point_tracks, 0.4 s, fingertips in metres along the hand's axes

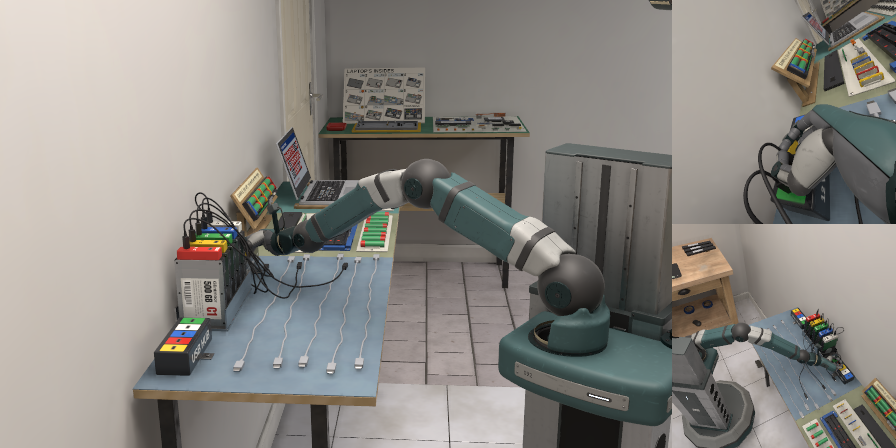R -255 57 1937, -96 27 10, 7 -11 99, 0, tips 17 37 105, 20 50 107, 7 46 63. Base. Camera 681, -2 -96 -29
0: (277.4, 233.0, 1.925)
1: (229.9, 246.7, 1.927)
2: (231.6, 245.5, 1.946)
3 thumb: (0.017, 0.037, 0.105)
4 index: (0.020, 0.050, 0.107)
5 middle: (0.007, 0.046, 0.063)
base: (0.000, 0.000, 0.000)

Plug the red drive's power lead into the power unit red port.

0: (277.4, 233.6, 1.924)
1: (230.0, 247.7, 1.926)
2: (231.7, 246.5, 1.946)
3 thumb: (0.017, 0.032, 0.107)
4 index: (0.017, 0.062, 0.108)
5 middle: (0.007, 0.044, 0.070)
